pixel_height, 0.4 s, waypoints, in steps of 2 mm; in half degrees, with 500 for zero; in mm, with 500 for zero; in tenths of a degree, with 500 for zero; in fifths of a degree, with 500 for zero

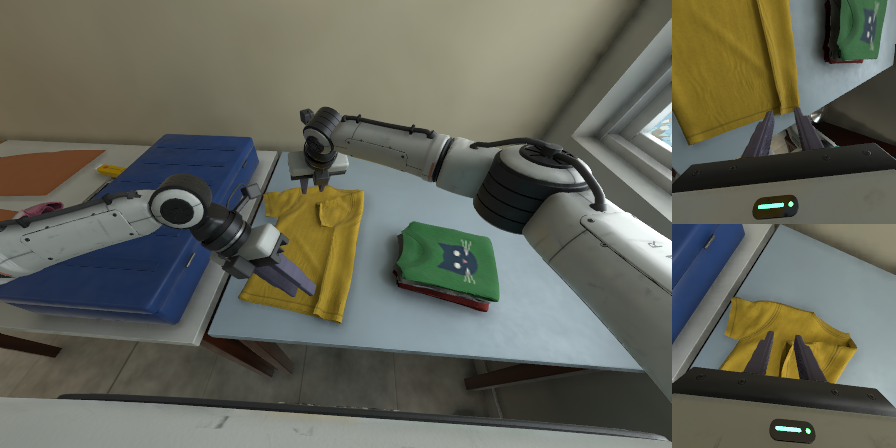R -67 425 493, -19 88 44, 96 7 27, 38. L -72 431 192, 52 85 -11, 83 -53 -18, 38. Base. Head 3 50. Camera 1314, 0 76 64, 100 0 0

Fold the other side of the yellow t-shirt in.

R313187444500501500500 L299287442 B500500505 E500499
